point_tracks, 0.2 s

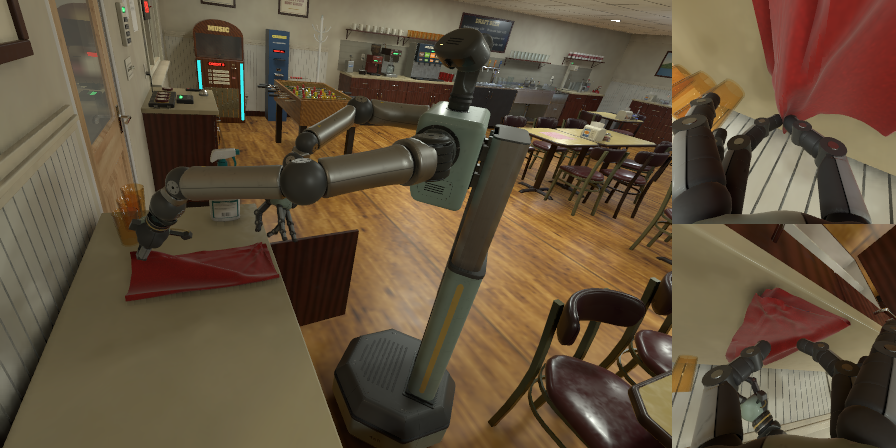R -229 19 1091, -40 91 -5, 84 35 -42, 30, tips 0 -25 145, 23 103 129, 0 23 146, -23 95 136. L -543 74 944, -62 52 59, 14 81 -57, 0, tips 0 8 146, 23 -78 145, 0 -8 149, -23 -78 145. Camera 1562, 11 -86 -49
0: (279.2, 194.9, 1.098)
1: (258.1, 226.1, 1.102)
2: (269.7, 231.5, 1.081)
3: (0.000, -0.025, 0.145)
4: (0.023, 0.103, 0.129)
5: (0.000, 0.023, 0.146)
6: (-0.023, 0.095, 0.136)
10: (153.2, 227.6, 0.873)
11: (139.5, 252.7, 0.938)
12: (140.8, 246.6, 0.950)
13: (0.000, 0.008, 0.146)
14: (0.023, -0.078, 0.145)
15: (0.000, -0.008, 0.149)
16: (-0.023, -0.078, 0.145)

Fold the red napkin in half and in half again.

0: (279.2, 194.9, 1.097)
1: (258.2, 226.2, 1.102)
2: (269.7, 231.5, 1.081)
6: (-0.023, 0.100, 0.131)
10: (152.6, 233.8, 0.867)
11: (140.1, 253.3, 0.942)
12: (141.3, 246.6, 0.951)
13: (0.000, -0.024, 0.126)
15: (0.000, 0.038, 0.113)
